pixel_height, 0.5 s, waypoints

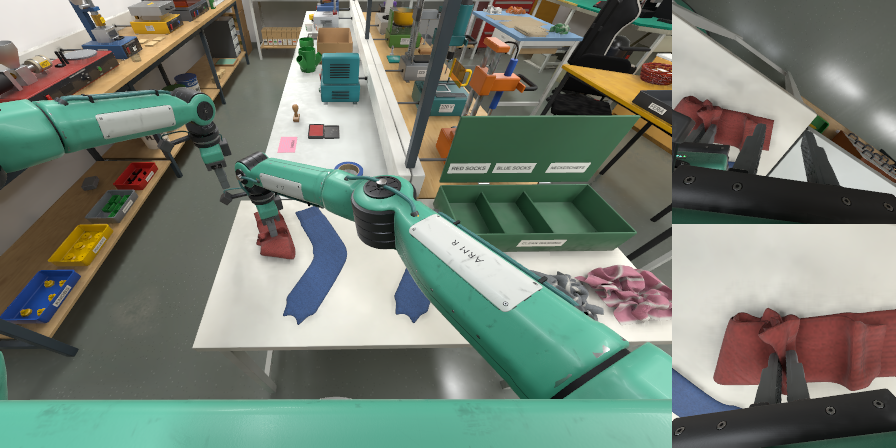R -189 598 492, 6 99 -14, -42 15 90, 7. L -322 472 582, 0 100 0, -44 0 90, 40. Base. Head 0 49. Camera 631, 0 75 66, 100 0 0

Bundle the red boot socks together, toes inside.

R272230034500500500515 L222178159500500500500 B500500500
